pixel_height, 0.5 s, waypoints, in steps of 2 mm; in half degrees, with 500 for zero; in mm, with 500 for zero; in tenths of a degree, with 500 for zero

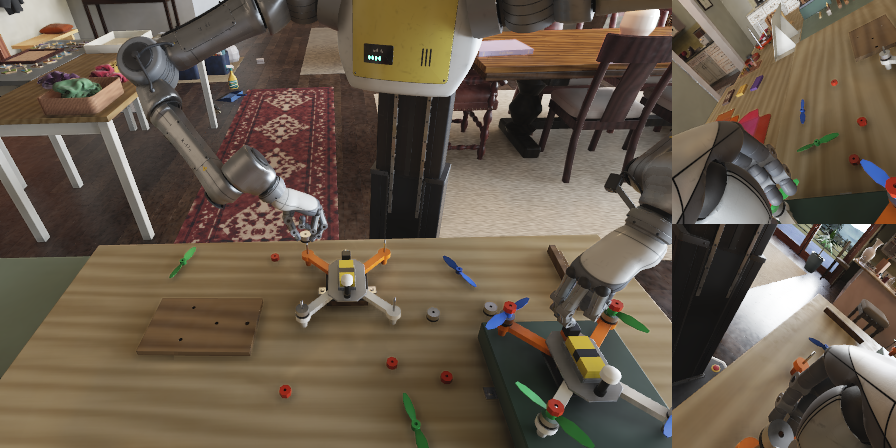R -92 612 788, 0 100 0, 99 0 14, 18, tips 16 32 134, 25 67 135, 6 65 135, -11 47 60. L 360 493 431, 0 100 -1, 88 0 47, 31, tips 15 -27 134, 25 -74 135, 7 -74 135, -11 -44 71. Base. Camera 1532, -2 59 80, 100 3 0

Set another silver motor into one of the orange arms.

R305236456500500500485t499520494i498488496m499491496 L575308520t500501500i500501500m500499500r500500499 B500500500
